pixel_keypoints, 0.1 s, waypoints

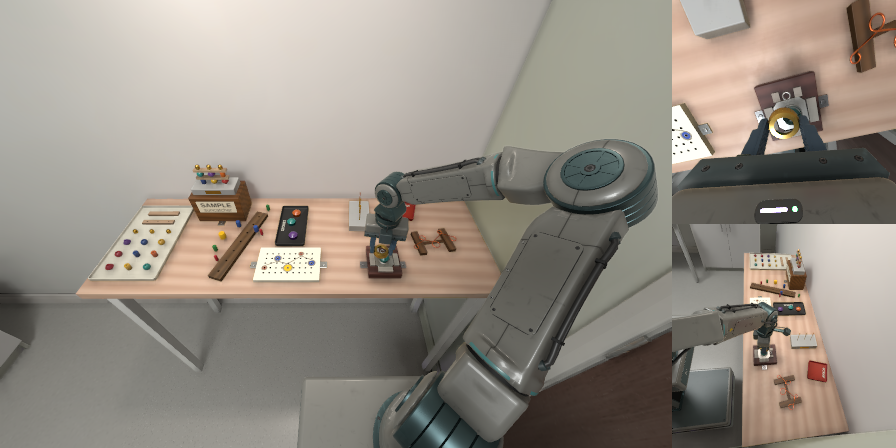R 135 75 795, -1 70 72, 99 12 -11, 43. Head 0 46. Camera 695, 0 -70 -72

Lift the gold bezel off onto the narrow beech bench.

R519494539509533534525537536 E499500
